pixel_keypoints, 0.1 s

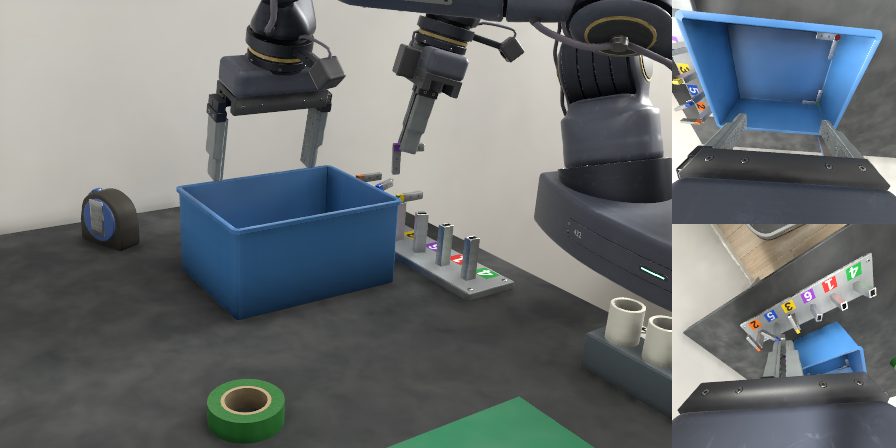R 92 -104 964, -28 92 29, 15 34 -93, 5. L -81 -71 862, -16 83 54, -85 16 -51, 106. Camera 1222, 4 -93 -35

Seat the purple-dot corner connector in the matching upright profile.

R624252458589391459592398463 L440257499375416499475397499
